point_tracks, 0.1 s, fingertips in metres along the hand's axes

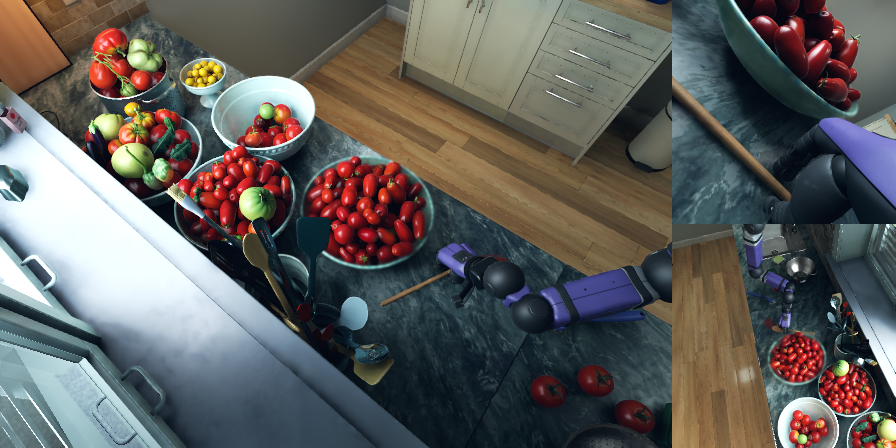R 287 125 980, 11 45 89, -48 -76 44, 25, tips 15 28 122, 23 68 124, 7 67 123, -9 32 79, -18 32 70. Base. Camera 929, -1 -50 -86
0: (453.3, 253.7, 0.874)
1: (450.6, 278.3, 0.970)
2: (440.0, 264.2, 0.990)
3 thumb: (0.015, 0.028, 0.122)
4 index: (0.023, 0.068, 0.124)
5 middle: (0.007, 0.067, 0.123)
6 ring: (-0.009, 0.032, 0.079)
7 little: (-0.018, 0.032, 0.070)
base: (0.000, 0.000, 0.000)

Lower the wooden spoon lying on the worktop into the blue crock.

0: (453.3, 253.8, 0.874)
1: (450.4, 278.0, 0.971)
2: (440.3, 264.6, 0.990)
3 thumb: (0.015, 0.031, 0.122)
4 index: (0.023, 0.063, 0.122)
5 middle: (0.007, 0.065, 0.123)
6 ring: (-0.009, 0.032, 0.078)
7 little: (-0.018, 0.033, 0.070)
